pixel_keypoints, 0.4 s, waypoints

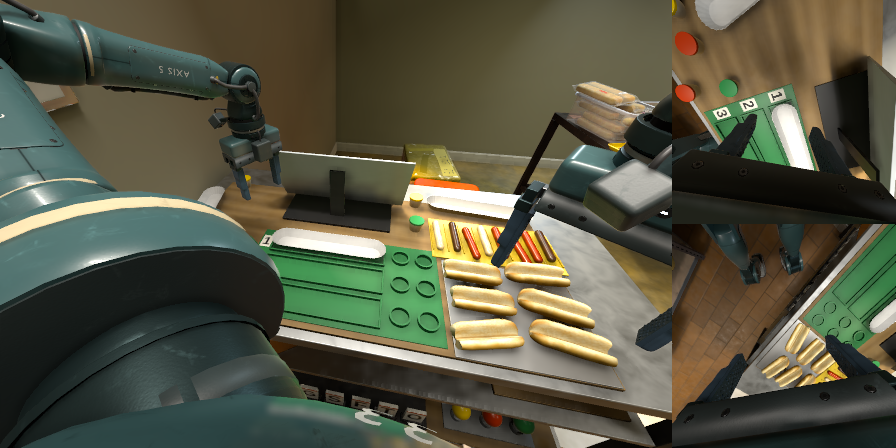R 221 61 248, 0 77 64, -67 -48 57, 110. L -167 -86 588, 2 76 65, 67 -49 56, 73. Base. Head 48 40. Camera 484, 0 -77 -64

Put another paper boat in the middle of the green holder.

R833429500823668500660540500 L357362561396430530355441579 B500500500
